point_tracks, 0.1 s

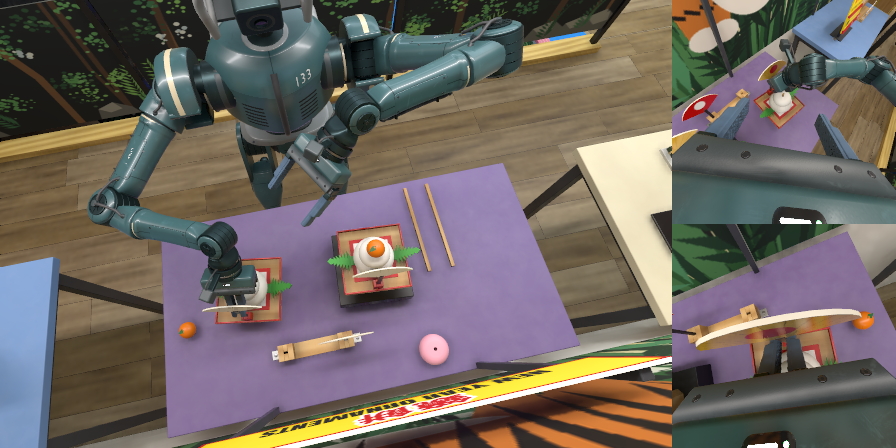R -230 205 846, 5 83 56, -100 6 0, 9. L -86 -43 686, -59 70 41, -65 -71 28, 92. Base. Camera 1020, -3 -35 -94
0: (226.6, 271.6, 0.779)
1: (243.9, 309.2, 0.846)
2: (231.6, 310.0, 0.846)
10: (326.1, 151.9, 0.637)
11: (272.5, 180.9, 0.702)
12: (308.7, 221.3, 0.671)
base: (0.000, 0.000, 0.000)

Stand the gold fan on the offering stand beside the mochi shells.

0: (227.2, 272.3, 0.783)
1: (244.0, 309.5, 0.851)
2: (232.7, 310.3, 0.851)
10: (326.0, 151.8, 0.637)
11: (272.5, 181.0, 0.702)
12: (308.7, 221.3, 0.671)
